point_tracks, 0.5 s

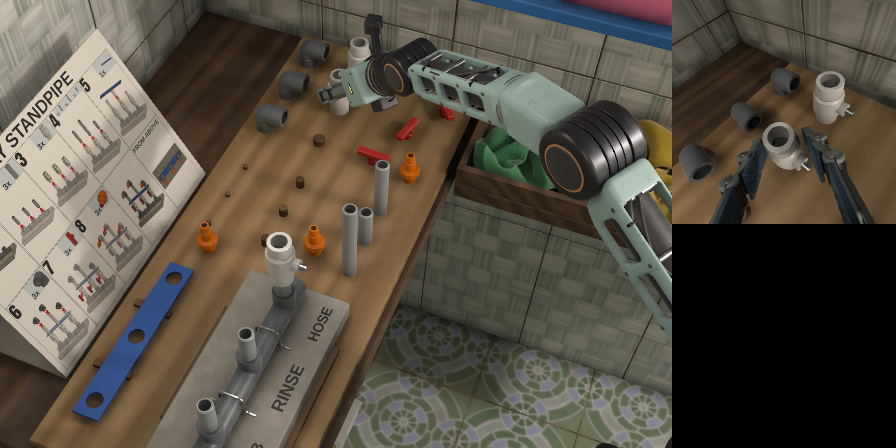R 9 -232 1579, -36 -3 93, 86 -40 32, 50. Base. Camera 1156, 0 -63 -78
0: (367.5, 79.1, 1.467)
1: (322.4, 94.6, 1.568)
2: (357.4, 79.9, 1.590)
base: (0.000, 0.000, 0.000)

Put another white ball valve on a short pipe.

0: (367.2, 79.2, 1.467)
1: (327.3, 92.4, 1.571)
2: (351.9, 82.2, 1.587)
